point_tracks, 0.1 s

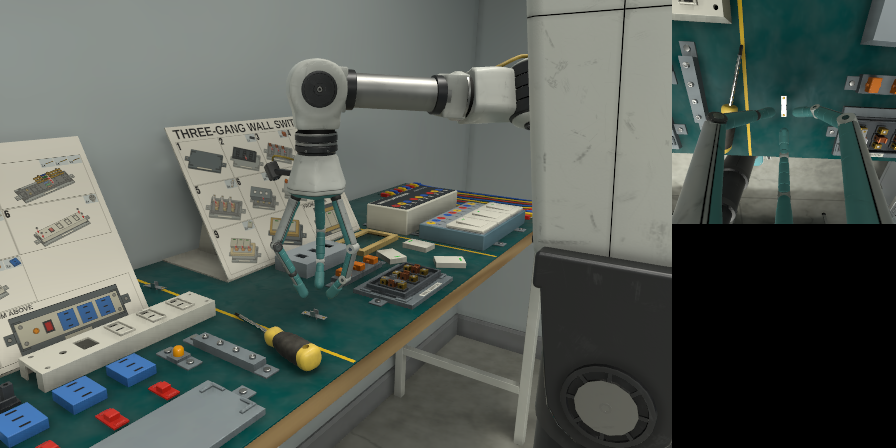R -27 96 798, 0 96 27, 89 -12 43, 31, tips 0 -22 200, 19 11 199, -19 11 199. Base. Camera 359, 1 -96 -27
0: (316.0, 209.2, 0.766)
1: (301.0, 289.5, 0.787)
2: (332.0, 283.6, 0.809)
3: (0.000, -0.022, 0.200)
4: (0.019, 0.011, 0.199)
5: (-0.019, 0.011, 0.199)
base: (0.000, 0.000, 0.000)

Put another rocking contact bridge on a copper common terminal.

0: (316.4, 211.8, 0.766)
1: (301.1, 292.0, 0.787)
2: (332.3, 286.0, 0.810)
